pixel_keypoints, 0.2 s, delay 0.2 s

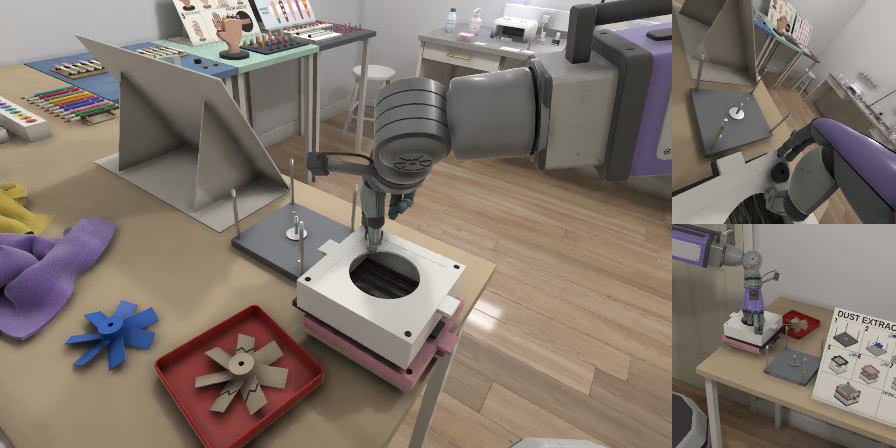R 51 9 581, -4 81 58, 6 -58 81, 44, tips 15 17 122, 23 76 123, 6 77 123, -8 30 75, -17 31 66. Base. Camera 1216, 5 -81 -58

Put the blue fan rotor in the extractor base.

R544385494535523495535484495t500500499i500501500m500500500r500500503l500502505 B500500500
